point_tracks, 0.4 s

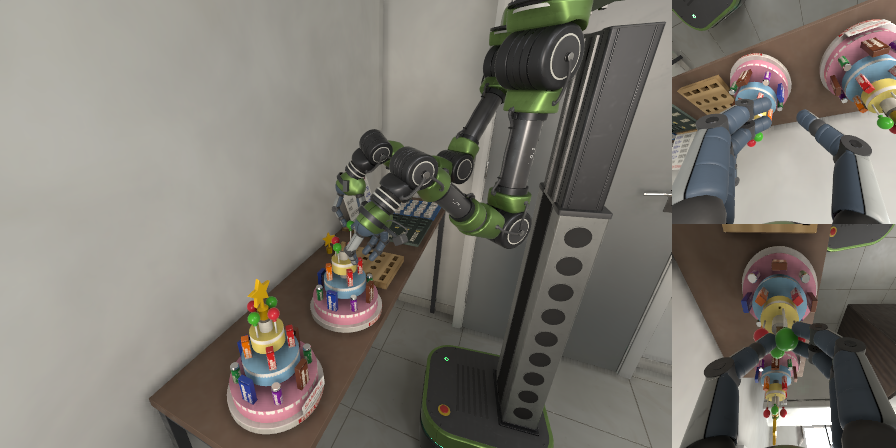R 41 -4 945, -1 96 27, 92 11 -37, 15, tips 0 -16 145, 12 17 147, -12 16 146. L 63 75 737, -16 74 65, -79 30 -54, 27, tips 0 23 145, 12 -22 147, -12 -21 147. Base. Camera 1514, -5 -90 -42
0: (349.6, 182.1, 0.913)
1: (343.3, 221.2, 0.952)
2: (354.1, 222.5, 0.939)
3: (0.000, -0.016, 0.145)
4: (0.012, 0.017, 0.147)
5: (-0.012, 0.016, 0.146)
10: (374.1, 216.0, 0.659)
11: (354.0, 258.3, 0.724)
12: (369.0, 251.2, 0.750)
13: (0.000, 0.023, 0.145)
14: (0.012, -0.022, 0.147)
15: (-0.012, -0.021, 0.147)
base: (0.000, 0.000, 0.000)

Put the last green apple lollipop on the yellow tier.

0: (349.8, 183.9, 0.909)
1: (345.6, 223.3, 0.945)
2: (351.9, 224.1, 0.938)
3: (0.000, -0.006, 0.142)
4: (0.012, 0.007, 0.144)
5: (-0.012, 0.009, 0.144)
10: (374.1, 215.9, 0.659)
11: (354.1, 258.2, 0.724)
12: (369.0, 251.1, 0.750)
13: (0.000, 0.022, 0.146)
